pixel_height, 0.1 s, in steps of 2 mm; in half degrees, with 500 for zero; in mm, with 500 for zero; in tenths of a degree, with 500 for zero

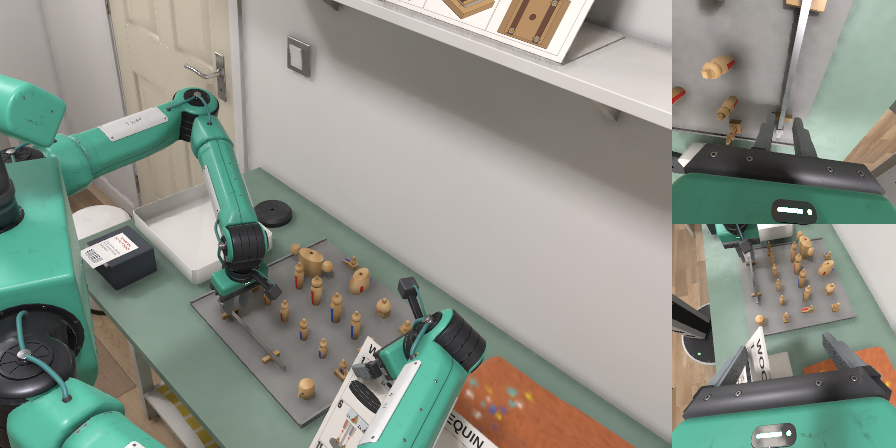R 126 779 699, -30 75 58, 81 -12 57, 110. L -168 949 971, -15 97 18, -77 0 -64, 26. Base. Camera 1795, 3 60 80, 100 -5 0

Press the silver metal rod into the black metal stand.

R387352507501500500500 L235304423500500500500
